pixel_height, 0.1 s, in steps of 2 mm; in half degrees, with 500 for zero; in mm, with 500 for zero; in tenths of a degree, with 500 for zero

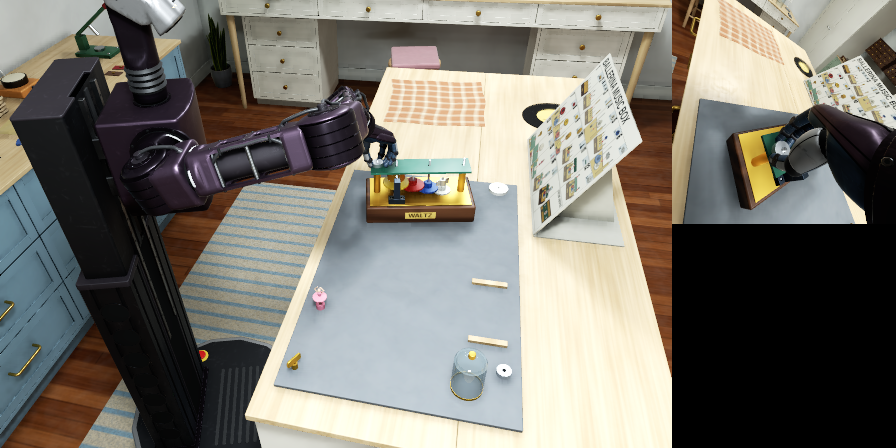R 60 684 1046, -1 100 0, 81 1 59, 16, tips 14 27 104, 19 54 105, 4 57 105, -11 50 102, -23 52 92. Base. Camera 1704, -3 64 77, 100 5 0

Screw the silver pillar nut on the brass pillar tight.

R375160510500555499485t502520492i499487495m500491497r500500500l500500500 B500500500
